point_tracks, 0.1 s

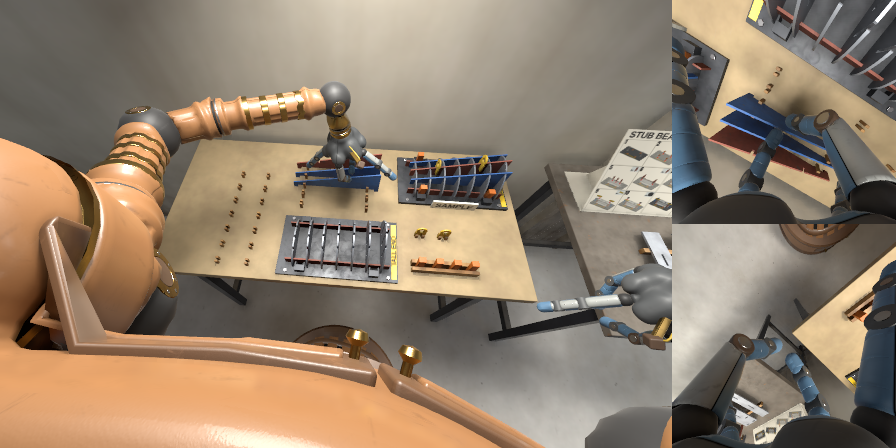R 594 195 599, 0 47 88, 6 -88 47, 14, tips 0 -17 179, 144 0 159, 0 17 179, -143 0 160. L 47 -168 913, 18 50 85, -33 85 -42, 13, tips 0 17 178, 146 0 157, 0 -16 179, -146 0 158. Base. Head 17 62. Camera 868, 0 -47 -88
0: (662.3, 299.3, 0.493)
1: (607.7, 319.7, 0.591)
2: (601.3, 303.6, 0.607)
3: (0.000, -0.017, 0.179)
4: (0.144, 0.000, 0.159)
5: (0.000, 0.017, 0.179)
6: (-0.143, 0.000, 0.160)
10: (343.4, 146.7, 0.811)
11: (347.4, 176.7, 0.906)
12: (350.4, 169.1, 0.920)
13: (0.000, 0.017, 0.178)
14: (0.146, 0.000, 0.157)
15: (0.000, -0.016, 0.179)
16: (-0.146, 0.000, 0.158)
base: (0.000, 0.000, 0.000)
head: (0.297, 1.075)

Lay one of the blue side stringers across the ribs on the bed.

0: (662.0, 299.3, 0.494)
1: (607.6, 319.9, 0.591)
2: (601.2, 303.5, 0.608)
3: (0.000, -0.018, 0.179)
4: (0.147, 0.000, 0.156)
6: (-0.147, 0.000, 0.156)
10: (336.9, 142.1, 0.838)
11: (343.1, 171.5, 0.932)
12: (344.3, 163.9, 0.948)
15: (0.000, -0.016, 0.178)
16: (-0.146, 0.000, 0.157)
head: (0.296, 1.075)
